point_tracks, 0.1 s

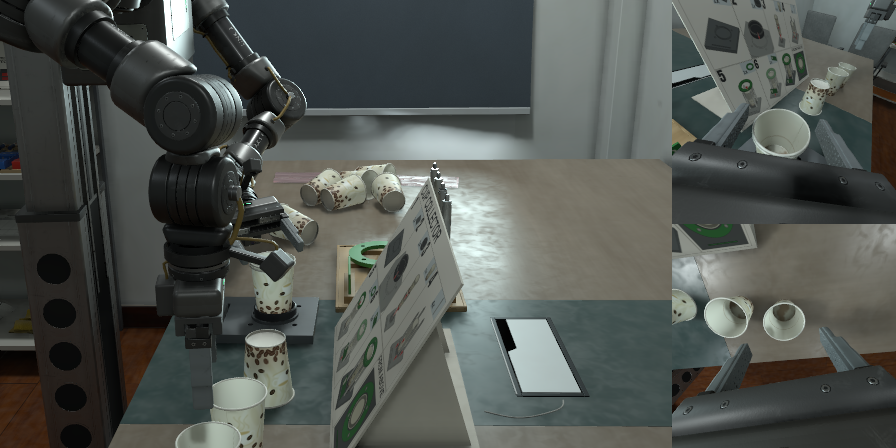R -142 163 906, 0 95 33, 10 33 -94, 90. L -108 43 1378, 45 54 -72, -89 20 -40, 88. Base. Camera 625, -1 -94 -33
0: (198.5, 270.4, 0.867)
1: (206.4, 348.9, 0.958)
2: (201.8, 398.8, 0.855)
10: (243.3, 210.6, 1.464)
11: (239.4, 255.8, 1.356)
12: (299.5, 241.8, 1.399)
base: (0.000, 0.000, 0.000)

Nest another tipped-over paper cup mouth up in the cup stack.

0: (198.5, 270.2, 0.867)
1: (206.4, 348.7, 0.958)
2: (201.7, 398.6, 0.855)
10: (242.9, 200.3, 1.470)
11: (238.9, 245.5, 1.363)
12: (298.7, 232.1, 1.407)
